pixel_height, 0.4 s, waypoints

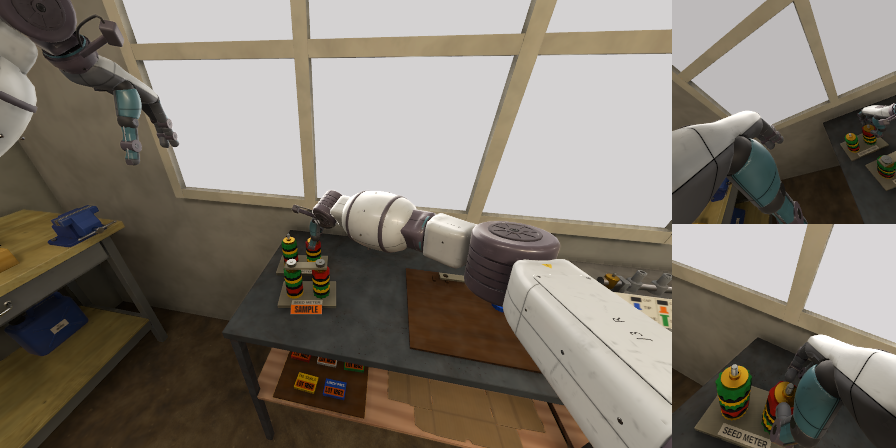R -88 536 757, -29 96 3, 10 -1 100, 23, tips 23 28 134, 26 86 136, 9 56 79. L -399 132 540, 0 100 0, 7 0 -100, 119, tips 22 14 152, 30 -130 154, 6 -130 154. Base. Camera 662, 0 52 86, 100 0 0

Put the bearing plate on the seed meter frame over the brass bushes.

R312240126500500500506t501496499i499506499m500499512 L152146530 B500500500
